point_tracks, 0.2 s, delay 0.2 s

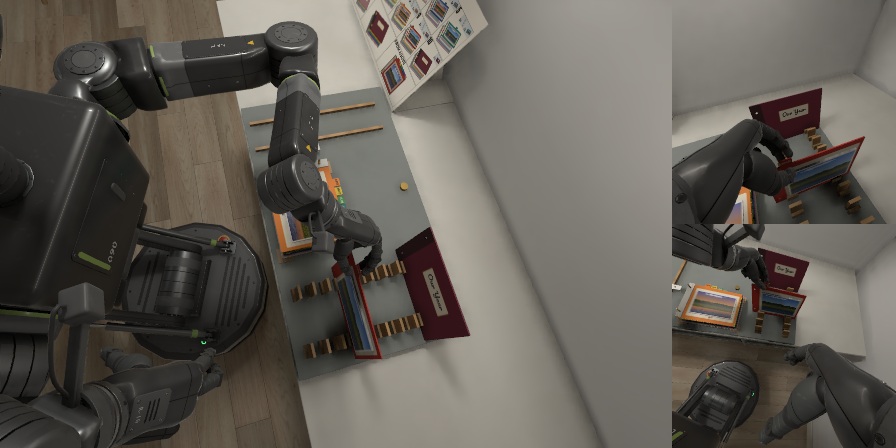R -221 170 439, -49 3 87, 85 25 47, 96, tips 15 -12 123, 23 106 124, 6 106 125, -10 40 66, -22 39 60. L 37 81 628, -1 75 66, -95 19 -24, 13, tips 15 -33 124, 24 -61 125, 6 -60 125, -10 -40 66, -22 -39 60. Base. Camera 1592, 9 -32 -94
0: (166.8, 395.2, 0.334)
1: (108.6, 353.1, 0.412)
2: (207.7, 359.4, 0.466)
3: (0.015, -0.012, 0.123)
4: (0.023, 0.106, 0.124)
5: (0.006, 0.106, 0.125)
6: (-0.010, 0.040, 0.066)
7: (-0.022, 0.039, 0.060)
10: (359.4, 217.2, 0.549)
11: (346.9, 269.4, 0.624)
12: (363.7, 265.5, 0.632)
13: (0.015, -0.033, 0.124)
14: (0.024, -0.061, 0.125)
15: (0.006, -0.060, 0.125)
16: (-0.010, -0.040, 0.066)
17: (-0.022, -0.039, 0.060)
base: (0.000, 0.000, 0.000)

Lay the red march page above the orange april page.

0: (166.7, 395.2, 0.334)
1: (108.6, 353.1, 0.412)
2: (207.7, 359.5, 0.466)
5: (0.005, 0.106, 0.125)
6: (-0.010, 0.040, 0.067)
7: (-0.021, 0.038, 0.060)
10: (360.3, 216.0, 0.551)
11: (345.0, 268.7, 0.624)
12: (361.7, 264.9, 0.634)
15: (0.007, -0.061, 0.126)
16: (-0.010, -0.040, 0.067)
17: (-0.021, -0.039, 0.060)
